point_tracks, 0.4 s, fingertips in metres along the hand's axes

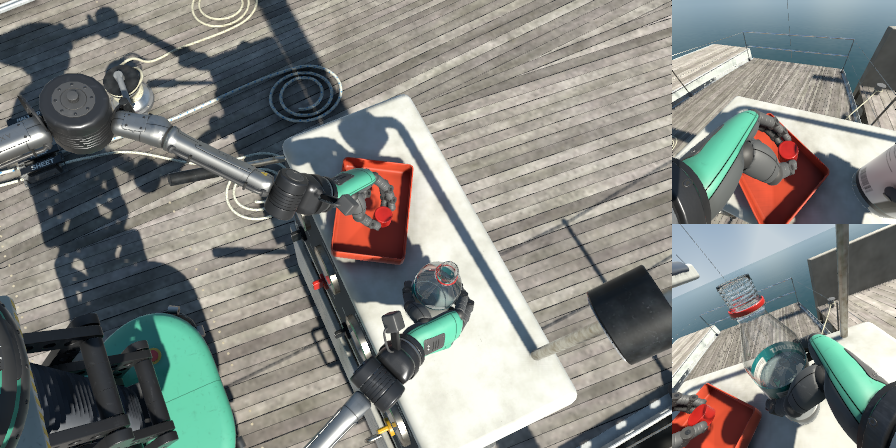R 168 108 994, 2 -58 81, 100 1 -1, 61, tips 15 5 124, 21 79 125, 4 82 125, -12 83 121, -28 78 110. L 82 -18 1053, 49 56 66, -50 81 -31, 27, tips 15 -26 124, 23 -69 125, 6 -67 125, -10 -43 56, -22 -42 51. Camera 1065, 0 -35 -94
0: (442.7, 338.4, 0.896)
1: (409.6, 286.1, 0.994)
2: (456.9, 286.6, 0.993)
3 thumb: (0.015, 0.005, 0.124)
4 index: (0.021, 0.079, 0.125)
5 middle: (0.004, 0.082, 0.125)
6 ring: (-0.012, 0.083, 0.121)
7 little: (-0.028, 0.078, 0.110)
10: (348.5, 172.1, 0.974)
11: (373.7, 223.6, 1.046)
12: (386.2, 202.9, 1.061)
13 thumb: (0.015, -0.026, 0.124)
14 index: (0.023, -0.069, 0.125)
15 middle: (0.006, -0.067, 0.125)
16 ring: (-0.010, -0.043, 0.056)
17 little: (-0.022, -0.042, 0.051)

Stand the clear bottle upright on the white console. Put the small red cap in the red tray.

0: (442.3, 338.8, 0.896)
1: (413.8, 286.6, 0.994)
2: (452.2, 287.0, 0.993)
3 thumb: (0.016, 0.033, 0.122)
4 index: (0.021, 0.063, 0.122)
5 middle: (0.005, 0.071, 0.123)
6 ring: (-0.012, 0.079, 0.121)
7 little: (-0.027, 0.077, 0.110)
10: (350.7, 175.3, 0.986)
11: (377.8, 222.8, 1.060)
12: (386.3, 208.6, 1.070)
13 thumb: (0.017, -0.053, 0.115)
14 index: (0.022, -0.055, 0.121)
15 middle: (0.006, -0.055, 0.120)
16 ring: (-0.011, -0.042, 0.056)
17 little: (-0.021, -0.041, 0.051)
